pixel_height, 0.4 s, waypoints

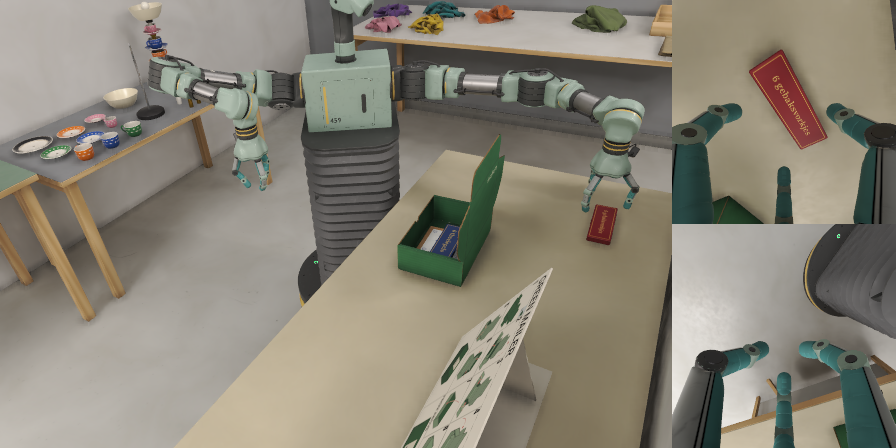R -291 729 1267, 1 100 0, 100 -1 3, 40, tips 0 -28 146, 24 14 146, -24 14 146. L 655 793 1150, 0 100 1, 87 0 -50, 105, tips 0 61 147, 52 -30 147, -52 -30 147. Base. Camera 878, -5 58 82, 100 8 0

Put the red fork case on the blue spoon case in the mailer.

R257181149500500500501t500500500i501500499m500500500 L597219019499500500501t500500500i500500500m500500500 B500500500
